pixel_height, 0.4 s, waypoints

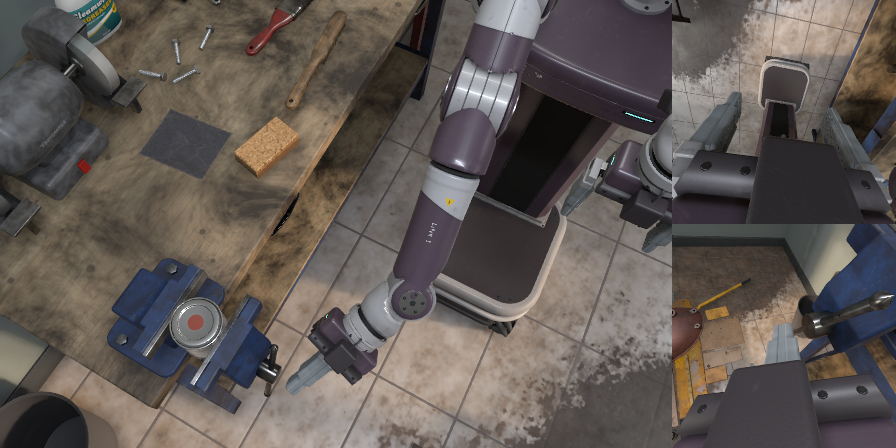R -57 834 120, -73 49 -48, -67 -37 64, 0. L 344 611 283, 0 100 0, -88 0 48, 94. Camera 873, 0 91 42, 100 0 0

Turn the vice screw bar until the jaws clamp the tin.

R270389109500500500500 L609220262
